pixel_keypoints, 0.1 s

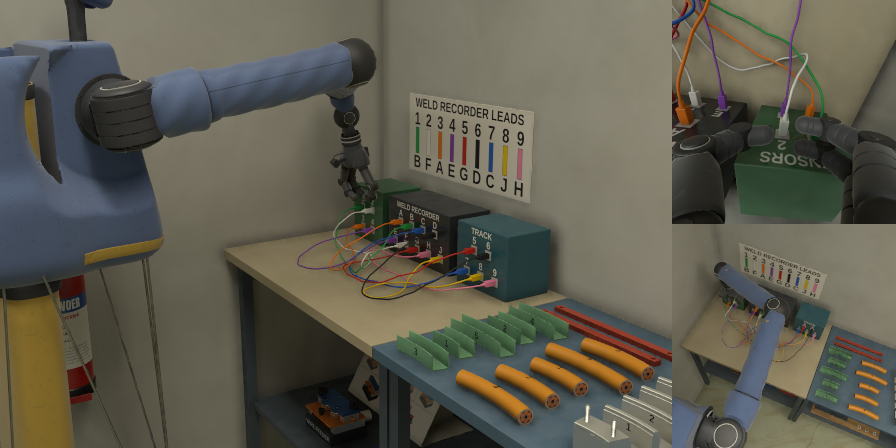R 80 -76 2549, 19 92 35, -55 -20 81, 24, tips 0 -24 159, 15 22 160, -15 22 160. Base. Camera 739, -2 -97 -26

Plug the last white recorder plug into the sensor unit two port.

R514404497524461499518458496t500500500i500500500m500501500
